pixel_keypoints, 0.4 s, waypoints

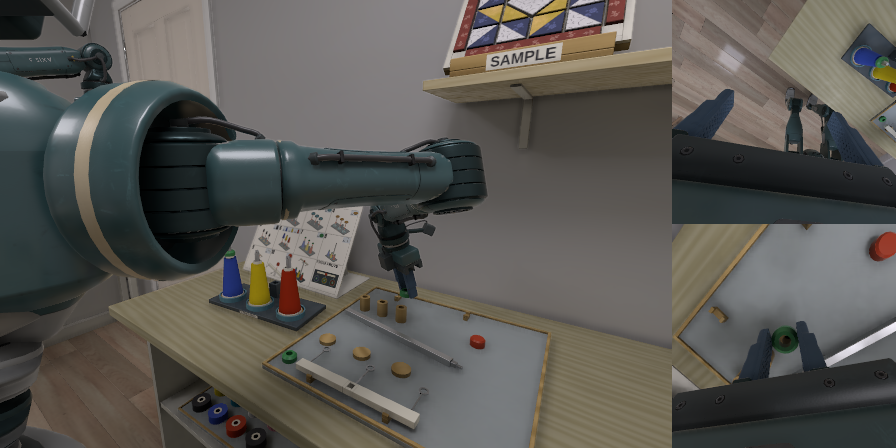R 174 158 787, 29 90 32, 37 20 -91, 29. L -581 -194 827, 1 98 22, 98 3 -19, 110. Base. Camera 1217, -1 -98 -22

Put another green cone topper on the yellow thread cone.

R505481501517547484520551518 L265311500 B500500500
